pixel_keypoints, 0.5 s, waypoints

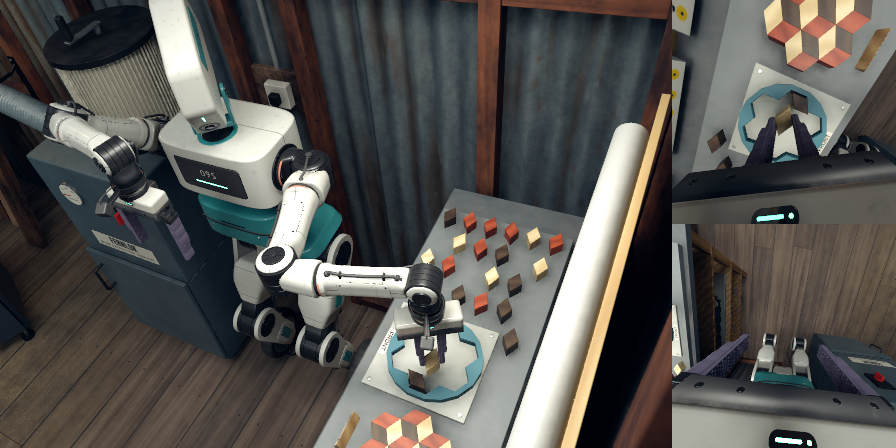R -380 46 1301, 16 68 71, -87 -24 43, 128. L 202 282 1239, 17 67 72, -98 15 8, 30. Base. Camera 2073, -16 -68 -71

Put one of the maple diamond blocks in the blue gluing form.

R308473500 L591666491584714491603710491
